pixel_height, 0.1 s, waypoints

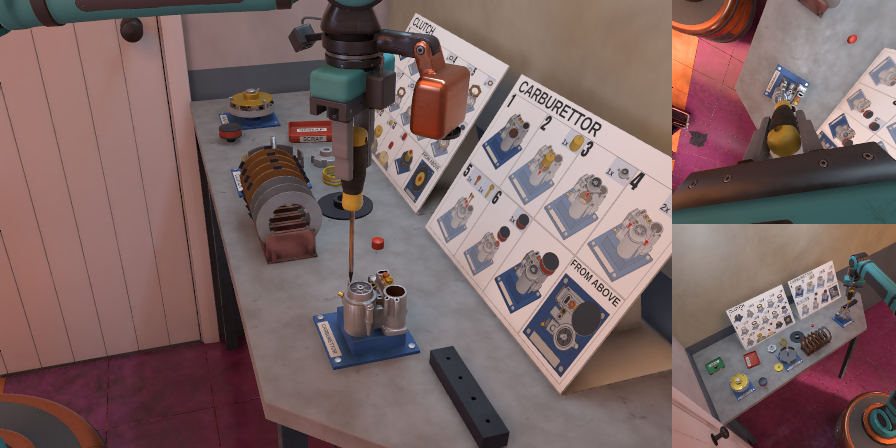R 20 323 706, 0 100 0, 53 0 85, 33. Camera 581, 0 50 87, 100 0 0

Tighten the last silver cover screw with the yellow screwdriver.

R352158263500489500490
